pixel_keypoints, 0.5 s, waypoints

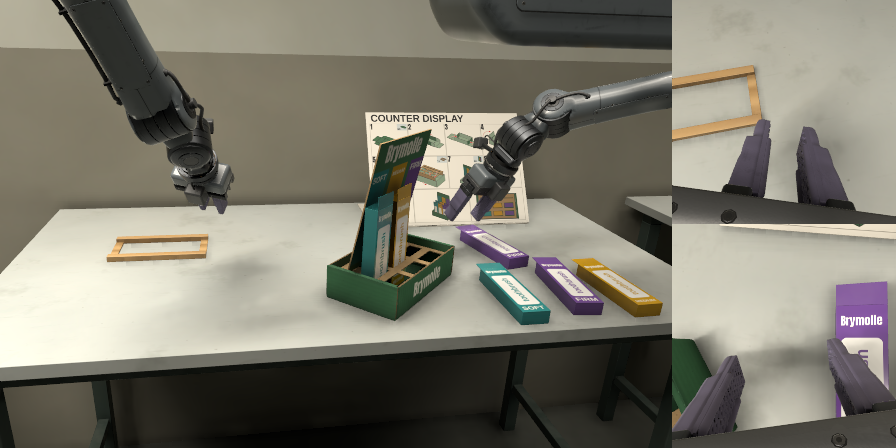R 285 -24 1217, -40 71 58, 82 0 57, 74. L -237 -40 1060, -2 44 90, 97 22 -9, 26. Base. Camera 481, 3 -94 -34

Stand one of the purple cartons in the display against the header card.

R634410562611488545645483528 L364419500 B500500500
